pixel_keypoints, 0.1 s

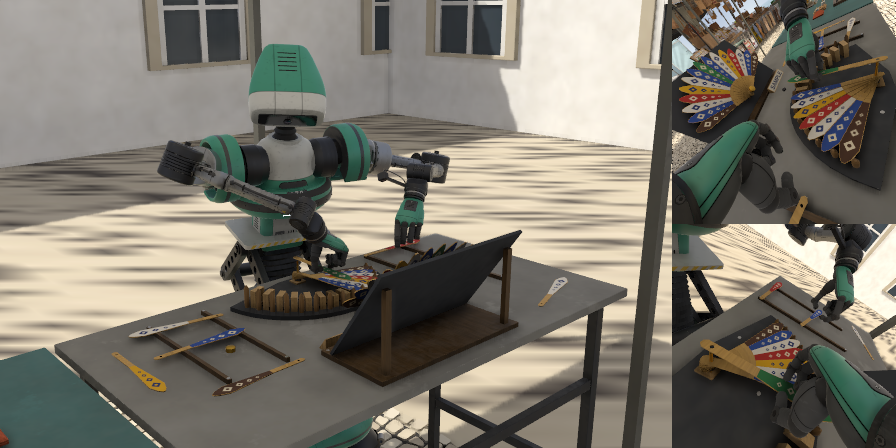R -26 126 2011, -8 91 40, 76 -20 61, 8, tips 18 30 106, 18 62 108, 6 43 69, -10 41 61, -21 40 55. L 175 63 2133, -12 95 30, 23 -27 94, 18, tips 17 -24 106, 17 -69 108, 6 -44 74, -10 -40 65, -21 -39 60. Base. Camera 757, -1 -96 -28

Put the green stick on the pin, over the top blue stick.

R493509500486573501492570499t500502499i500497499m500500500r500500500l500500500 L574470505567528502566533506i500499500m500501500l500500500 B500500500
